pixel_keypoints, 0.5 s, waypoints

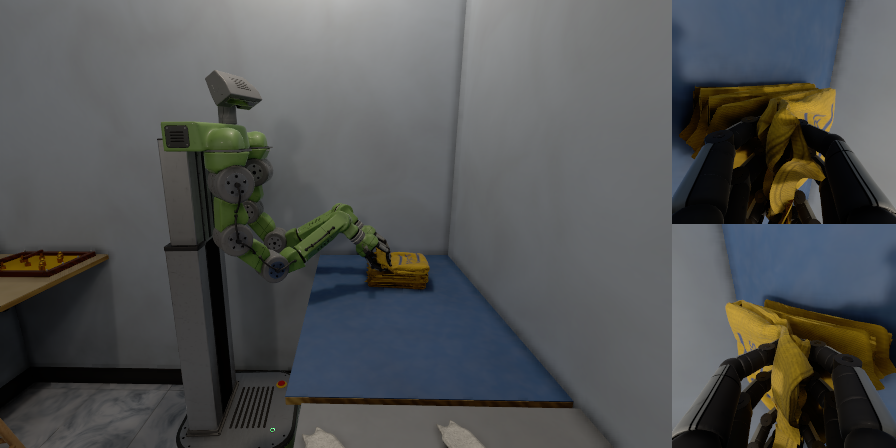R 202 153 1334, 74 64 23, -68 71 21, 4, tips 18 -3 146, 18 16 146, -18 14 147, -18 -6 147. L 208 127 1443, 73 69 3, 68 -71 -21, 3, tips 19 2 147, 18 -17 146, -18 -8 148, -18 11 147. Base. Camera 563, -1 -97 -24

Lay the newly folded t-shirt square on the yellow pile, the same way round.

R529526499555547497546561502t500477501i500509501m500511500r500479500 L528511498552534496544547501t500524500i500491501m500482498r500514499 B500500500
